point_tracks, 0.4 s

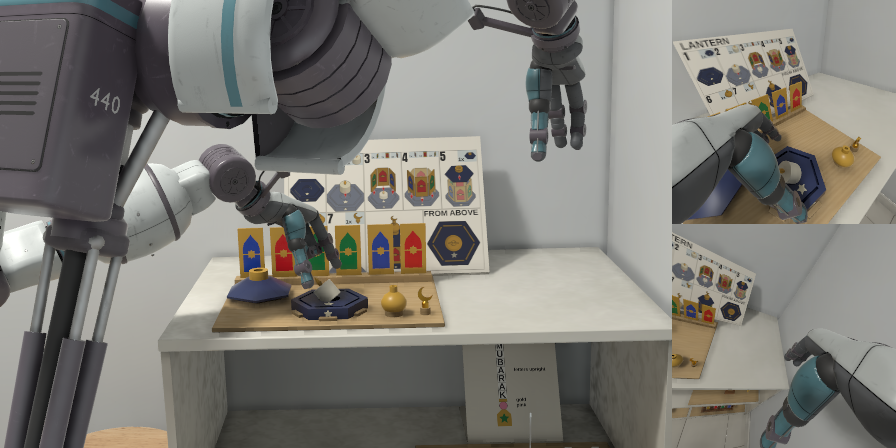R 322 -120 1353, 4 98 22, 49 -21 85, 119, tips 21 -14 152, 30 130 154, 6 130 154. L -27 80 1639, 44 90 4, -37 22 -90, 78, tips 22 10 153, 22 -123 155, 8 -54 93. Base. Camera 513, -4 -98 -21
0: (553.5, 59.8, 1.327)
1: (538.1, 148.4, 1.294)
2: (565.3, 136.2, 1.412)
3: (0.021, -0.014, 0.152)
4: (0.030, 0.130, 0.154)
5: (0.006, 0.130, 0.154)
10: (290.5, 207.4, 1.635)
11: (309.3, 274.8, 1.595)
12: (330.2, 260.6, 1.683)
13: (0.022, 0.010, 0.153)
14: (0.022, -0.123, 0.155)
15: (0.008, -0.054, 0.093)
base: (0.000, 0.000, 0.000)

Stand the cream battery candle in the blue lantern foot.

5: (0.006, 0.130, 0.155)
10: (290.9, 221.8, 1.637)
11: (313.5, 287.3, 1.609)
12: (327.7, 275.9, 1.678)
13: (0.022, -0.008, 0.153)
14: (0.022, -0.107, 0.155)
